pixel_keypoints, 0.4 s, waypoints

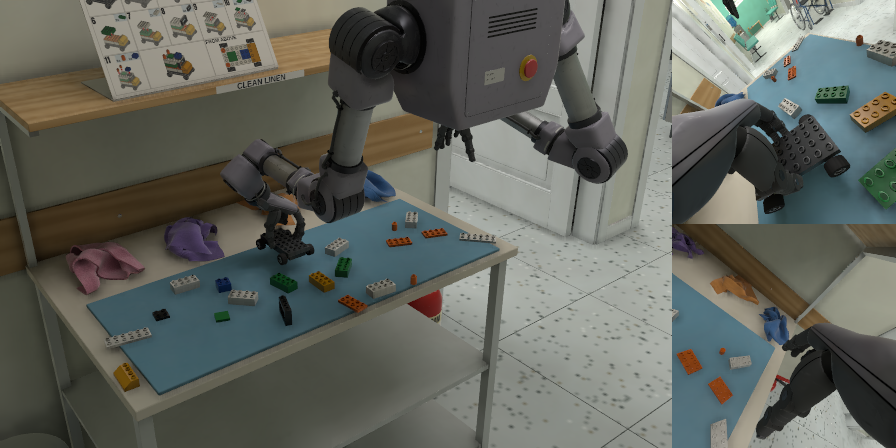R 312 -190 1941, 2 90 44, -60 -35 72, 96, tips 15 -12 123, 26 105 124, 5 106 125, -16 106 122, -40 102 103. L -128 38 1856, 1 89 45, -80 28 -53, 58, tips 15 -11 124, 24 -84 125, 5 -83 125, -12 -43 55, -28 -40 51. Base. Camera 935, -1 -90 -44

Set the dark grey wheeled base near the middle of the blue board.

R620324500 L446456500437527502458516498t502471495i499513499m500515497r500500500l500500500 B497482500
